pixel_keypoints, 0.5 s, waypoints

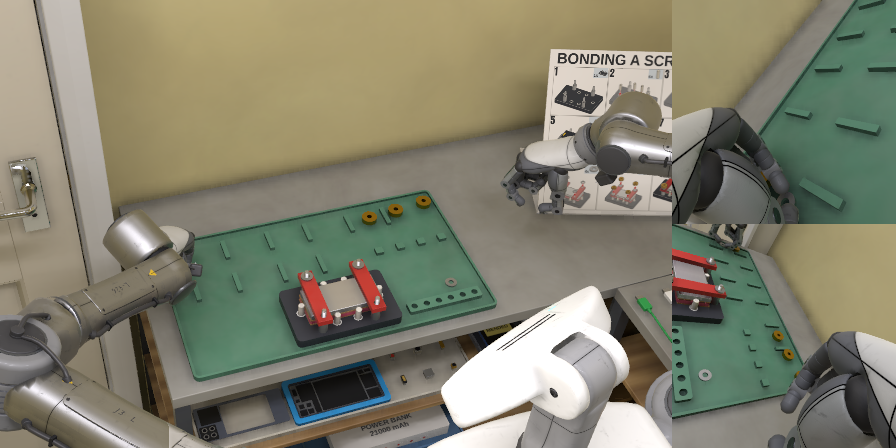R 322 -29 1571, -5 72 69, -90 -34 28, 11, tips 16 31 122, 18 70 124, 7 47 80, -11 43 71. L -260 99 1590, -5 71 70, -19 69 -70, 3, tips 17 -37 123, 18 -65 125, 7 -47 73, -11 -44 64. Base. Camera 2049, 5 -72 -69

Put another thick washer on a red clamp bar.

R707389499703478499683467500t500501500i500500500m499500500r500500500 L361478458363564461367553460t501494498i501506498m500500500r500500500 B499500500
